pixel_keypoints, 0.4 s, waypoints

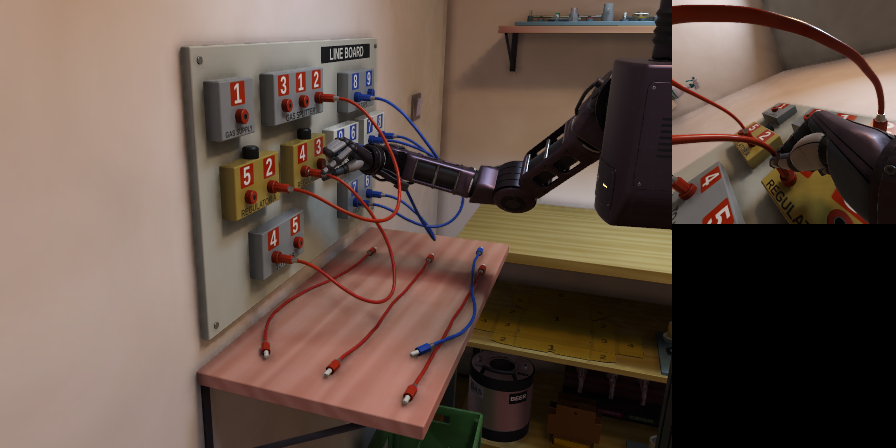R -19 -100 1211, -76 55 -35, -16 -69 -71, 0, tips 15 34 106, 14 43 105, 5 37 61, -9 34 54, -18 33 49. Base. Camera 547, 0 -95 -30

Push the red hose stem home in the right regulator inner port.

R529378505483429507481418507t502534484i506472483m501500495r500500497l501501498
